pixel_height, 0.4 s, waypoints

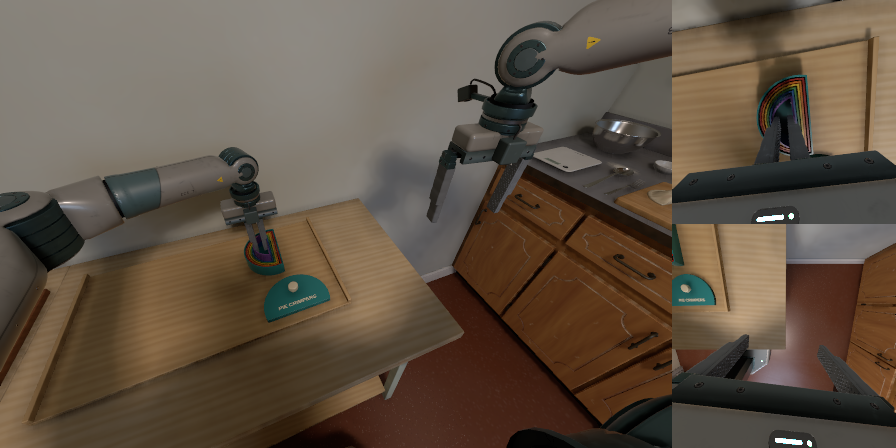R 258 310 397, 0 100 0, 97 0 23, 128. L -222 534 512, 0 100 0, 93 0 36, 14. Base. Camera 592, 0 66 75, 100 0 0

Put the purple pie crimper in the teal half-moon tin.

R463209282500500500500 L260248045500500500504 B500500500
